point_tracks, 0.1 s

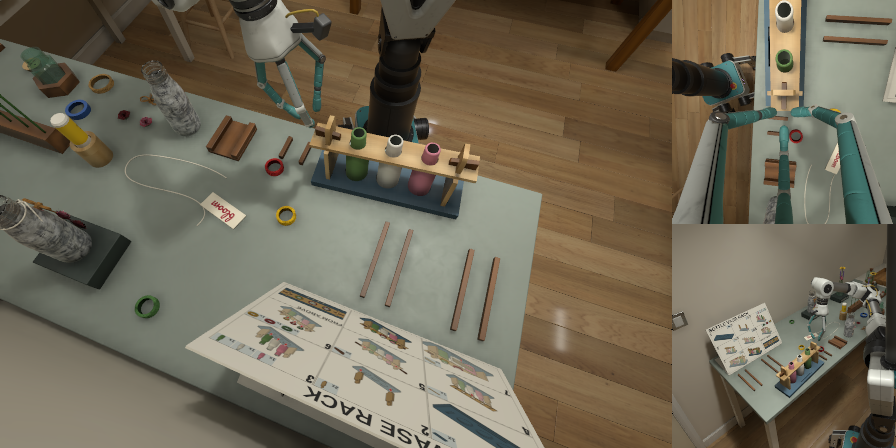R -52 -202 622, 25 41 88, -70 70 -13, 26, tips 0 -20 200, 16 9 199, -16 10 199. Base. Camera 656, -2 -41 -91
0: (281.5, 58.1, 0.517)
1: (315.6, 104.6, 0.625)
2: (297.9, 121.1, 0.619)
3: (0.000, -0.020, 0.200)
4: (0.016, 0.009, 0.199)
5: (-0.016, 0.010, 0.199)
base: (0.000, 0.000, 0.000)

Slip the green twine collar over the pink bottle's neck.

0: (278.0, 40.8, 0.491)
1: (314.2, 92.5, 0.599)
2: (295.9, 109.5, 0.593)
3: (0.000, -0.019, 0.200)
4: (0.017, 0.009, 0.199)
